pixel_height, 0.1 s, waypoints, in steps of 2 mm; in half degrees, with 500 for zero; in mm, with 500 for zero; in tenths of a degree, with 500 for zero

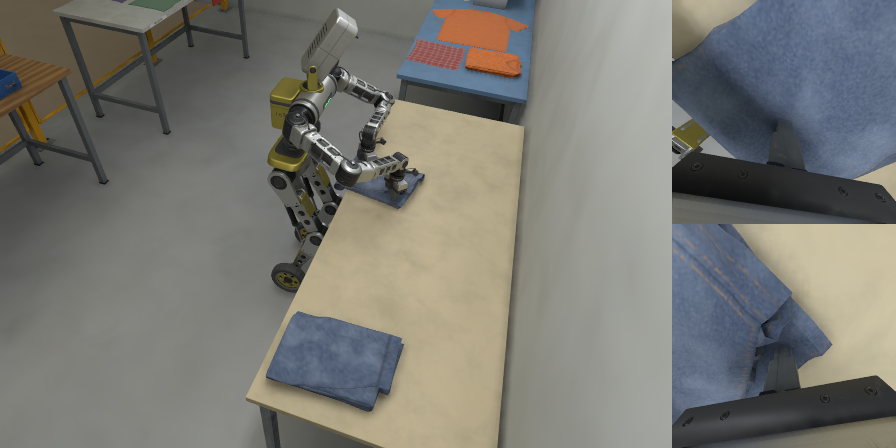R 317 1384 1523, 1 100 0, 47 -1 -89, 0. L 202 1378 1710, 1 100 -1, 33 -1 -95, 0. Base. Camera 2205, 3 72 70, 100 -4 0

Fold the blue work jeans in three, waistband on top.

R392197408500494500500 L363170410500494501501 B500500500
